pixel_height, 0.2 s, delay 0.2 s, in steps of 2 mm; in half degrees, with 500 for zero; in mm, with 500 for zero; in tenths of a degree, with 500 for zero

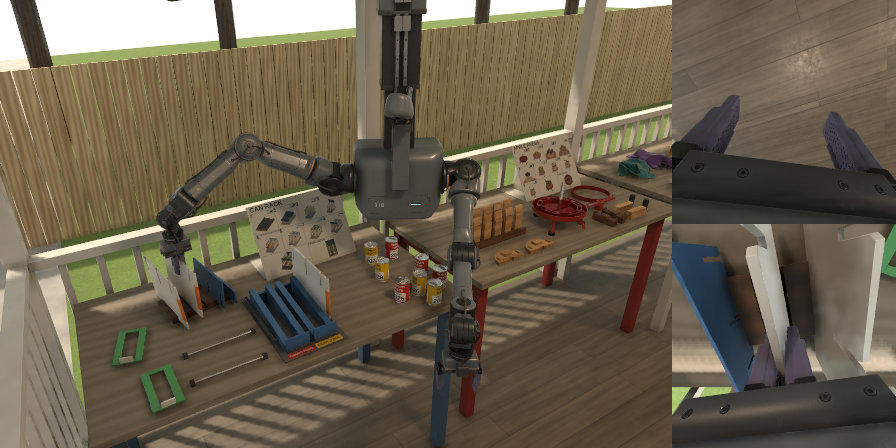R -586 909 1507, -1 100 0, -77 -1 -63, 10. L 317 1096 1102, 0 100 0, 100 0 -2, 94. Base. Camera 1872, -2 44 90, 100 4 0

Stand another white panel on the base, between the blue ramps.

R194248524499503500490 L456386388 B500500500
